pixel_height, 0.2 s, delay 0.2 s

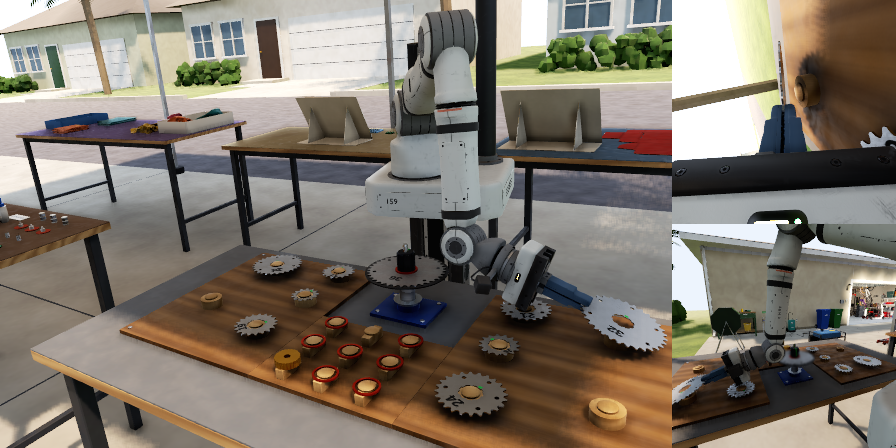R 373 452 836, 76 32 -57, -25 95 20, 1. Base. Camera 514, -3 32 95, 100 9 0

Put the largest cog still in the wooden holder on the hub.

R554254142494496493499 B500500500
